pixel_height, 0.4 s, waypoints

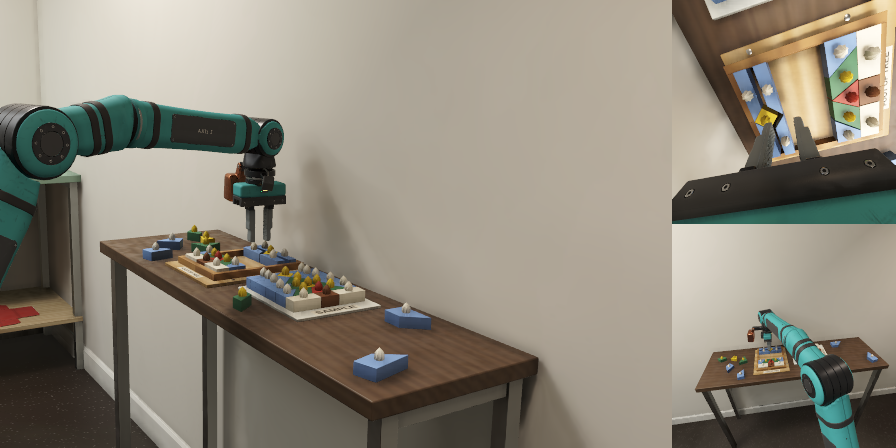R -165 365 1726, -1 100 0, -86 0 -51, 28. Camera 437, 0 19 98, 100 -3 0

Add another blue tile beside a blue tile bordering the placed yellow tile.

R282248080499495500500
